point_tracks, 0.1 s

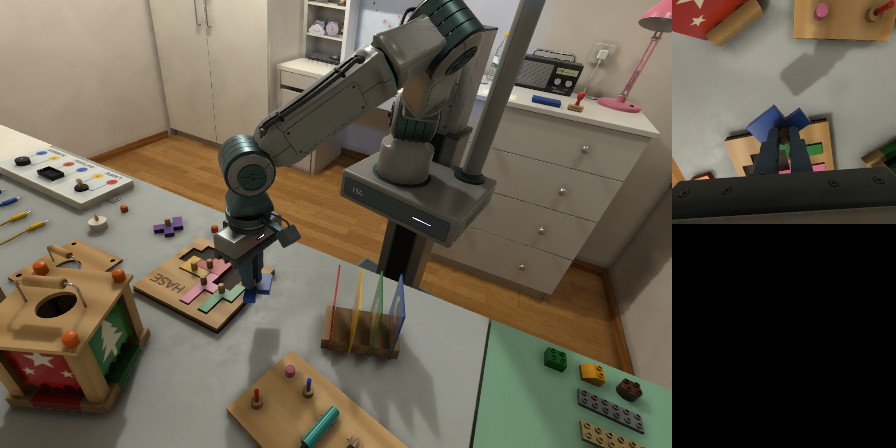R -151 97 640, -10 81 58, -54 45 -71, 11. Base. Camera 560, 10 -81 -58
0: (248.2, 222.9, 0.570)
1: (256.7, 272.3, 0.651)
2: (244.4, 282.0, 0.629)
base: (0.000, 0.000, 0.000)

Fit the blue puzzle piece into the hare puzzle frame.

0: (245.1, 217.4, 0.576)
1: (250.1, 268.0, 0.654)
2: (245.5, 275.3, 0.638)
